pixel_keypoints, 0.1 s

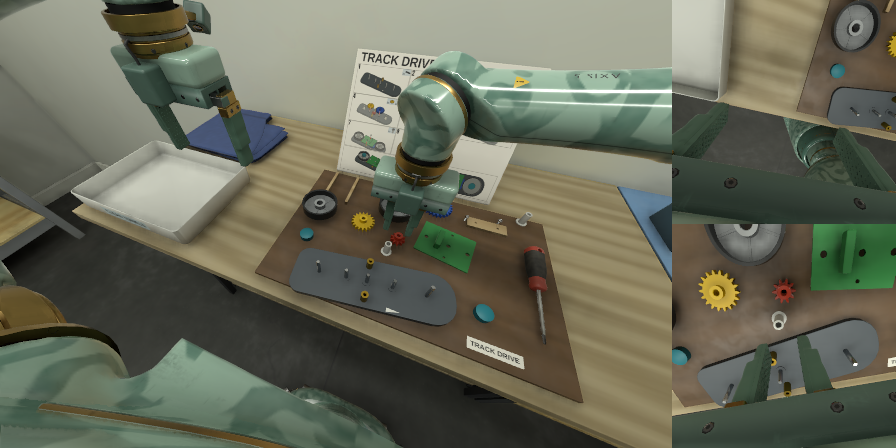R 113 2 404, 0 63 78, 93 28 -23, 29. L -187 -114 334, 0 63 78, 93 28 -23, 110. Base. Camera 425, 0 -63 -78

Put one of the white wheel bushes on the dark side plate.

R571445590543509570568520572 L327236499 B500500500
